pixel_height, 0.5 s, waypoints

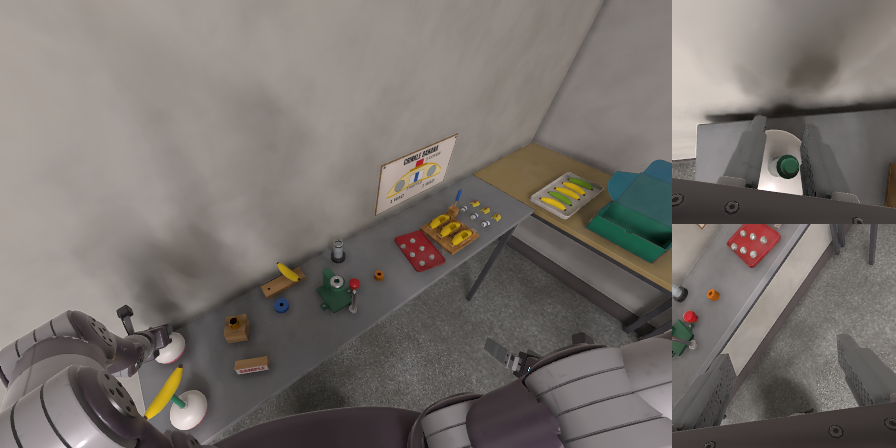R 396 666 262, -10 69 72, 95 28 -14, 94. L -491 784 366, -23 75 62, 94 0 34, 34. Base. Camera 881, 0 70 71, 100 0 0

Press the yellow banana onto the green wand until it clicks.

R511351215 L150342146499500499500 B500500500
